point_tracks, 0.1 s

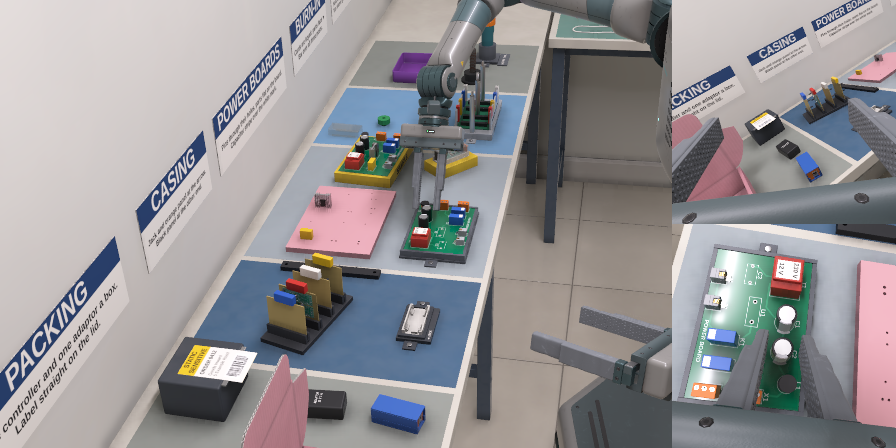R 190 -41 2050, -9 100 -1, -96 -8 26, 32. L 311 142 1314, -76 -23 61, 64 -18 74, 128. Base. Camera 1871, -7 -85 -53
0: (430.3, 146.8, 2.051)
1: (437.6, 204.4, 2.043)
2: (413.2, 202.5, 2.056)
10: (650.1, 355.8, 1.242)
11: (589.6, 314.4, 1.369)
12: (538.2, 342.9, 1.259)
base: (0.000, 0.000, 0.000)

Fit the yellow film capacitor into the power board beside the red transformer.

0: (429.0, 129.6, 2.026)
1: (432.5, 188.2, 2.018)
2: (408.6, 185.0, 2.036)
10: (650.3, 355.7, 1.242)
11: (589.9, 314.4, 1.370)
12: (538.5, 342.7, 1.259)
